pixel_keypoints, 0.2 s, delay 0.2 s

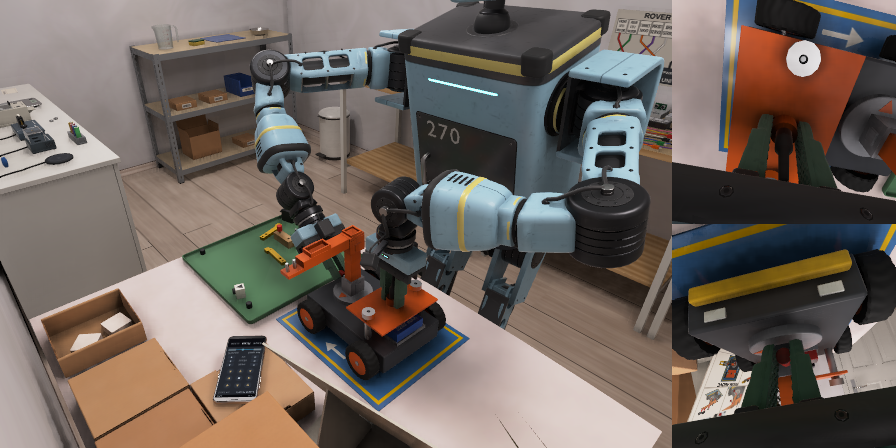R 8 105 1033, 48 86 -16, 77 -34 54, 13. L 109 141 908, 2 86 51, -63 -38 67, 23. Base. Camera 1517, -2 -86 -51

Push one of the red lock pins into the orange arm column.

R481504491504577494510572488 L558530500552603492559610509 B500500500
